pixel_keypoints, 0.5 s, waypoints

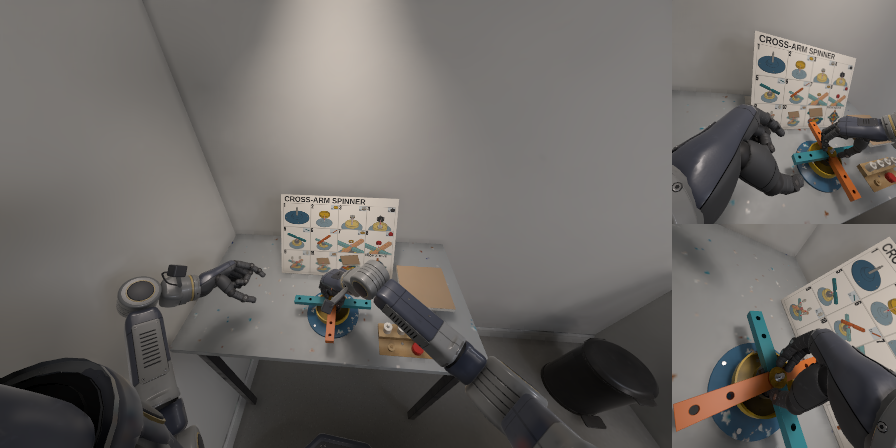R -9 231 692, 0 76 65, -65 -49 58, 30, tips 14 23 124, 23 68 124, 6 68 124, -10 43 56, -22 42 51. L -214 165 601, 80 48 34, -7 65 -76, 41, tips 15 -8 125, 15 -85 126, 6 -43 74, -10 -41 66, -21 -39 60. Base. Camera 709, 0 -76 -65

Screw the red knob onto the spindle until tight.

R502566452509614453495596461t500500500i500503501m500503501r500499503l500499503 L376562501t500500500i500500500m500500500r500500500l500500500 B500500500
